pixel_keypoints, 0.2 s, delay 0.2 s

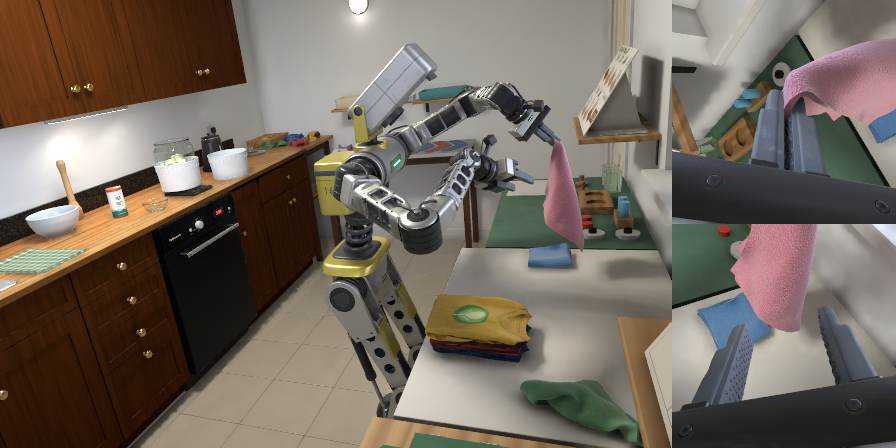R 502 -110 1378, 85 21 49, 53 -26 -81, 50. L 620 -236 1439, 80 56 19, -58 81 8, 3. Base. Camera 1501, -14 -94 -31

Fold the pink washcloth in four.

R650425501671446501693436500 L686336494714378498717372499
